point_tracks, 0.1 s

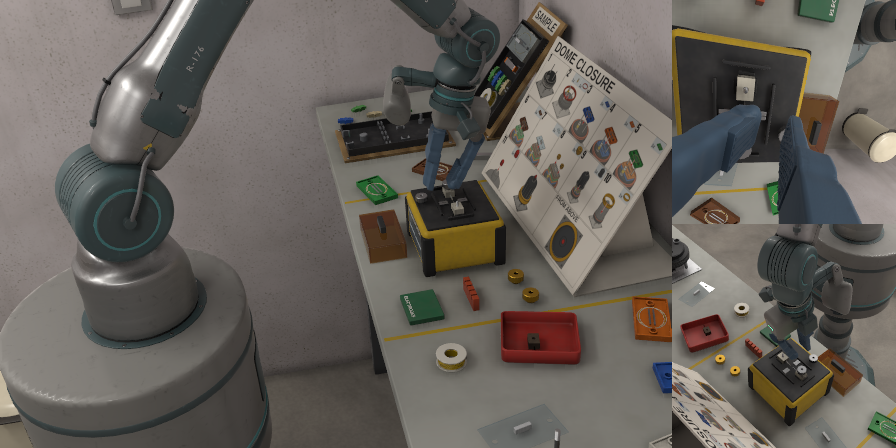R 162 -73 1324, -13 84 53, -99 -11 -7, 22. Camera 806, -10 -84 -53
0: (448.0, 113.2, 1.260)
1: (445.3, 180.6, 1.326)
2: (420.6, 177.7, 1.323)

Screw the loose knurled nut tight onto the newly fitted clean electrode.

0: (439.9, 110.1, 1.274)
1: (440.2, 177.7, 1.338)
2: (417.0, 180.7, 1.316)
